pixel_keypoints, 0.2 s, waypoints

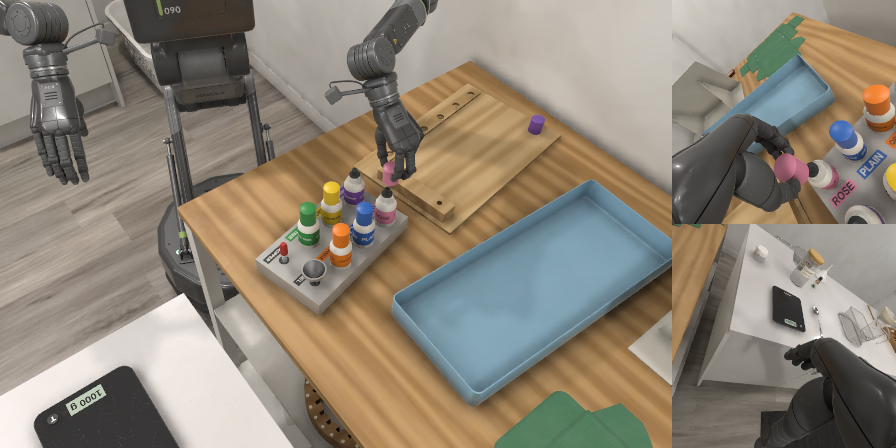R -450 -126 1098, -1 64 77, 22 75 -62, 96, tips 15 -12 123, 21 106 124, 4 106 125, -13 107 122, -28 104 102. L 113 -112 1254, -1 64 77, -58 -63 52, 27, tips 15 -25 124, 24 -66 126, 6 -67 125, -10 -43 56, -22 -42 51. Base. Camera 1081, 0 -64 -77

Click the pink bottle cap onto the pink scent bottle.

R224313500248361500246427500 L556361502546420498556434504t501490498i499506499m500504499r500500500l501501501
